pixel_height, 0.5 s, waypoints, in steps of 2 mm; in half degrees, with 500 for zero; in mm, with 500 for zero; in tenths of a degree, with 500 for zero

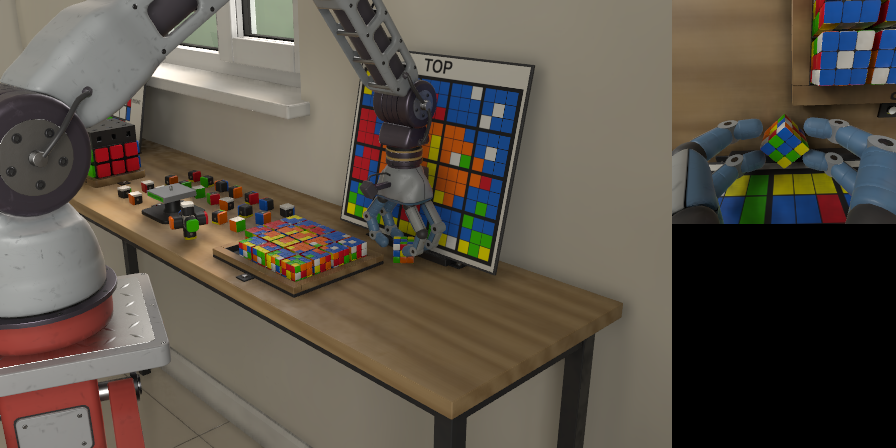R 103 485 1204, 0 100 0, -65 0 76, 38, tips 19 -27 130, 18 27 130, -18 27 130, -18 -28 131. Base. Camera 1286, -1 34 94, 100 2 0

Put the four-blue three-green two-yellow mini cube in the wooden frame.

R402248400500500500481t500508500i500491500m500491500r500510500
